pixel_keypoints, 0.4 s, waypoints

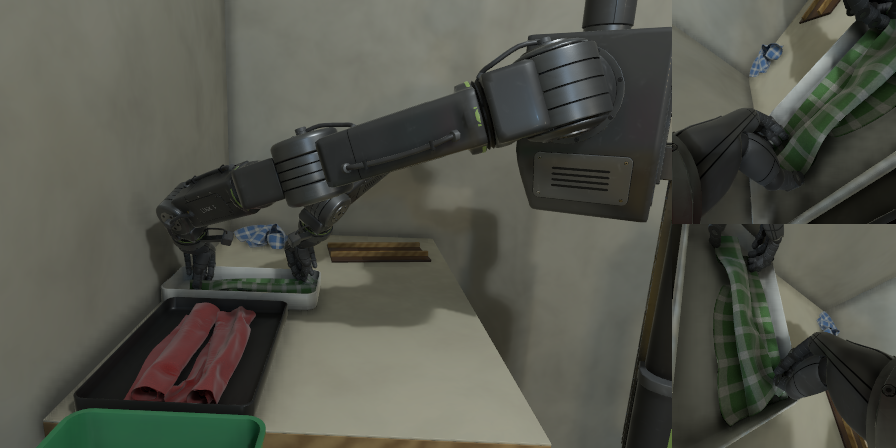R -67 108 999, 14 92 36, -66 -19 73, 0, tips 14 37 103, 17 48 106, 3 44 104, -11 41 103, -23 42 92. L -265 120 968, -12 96 25, -2 25 -97, 46, tips 12 -10 104, 18 -69 105, 3 -69 105, -11 -69 102, -23 -70 92. Base. Camera 373, 2 -97 -24

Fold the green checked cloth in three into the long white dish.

Rt501515493i499488495m501497499r500500500l500501500 L370503497363594512369584484t502477495i499512499m500506499r500507500l500506500 B500500500
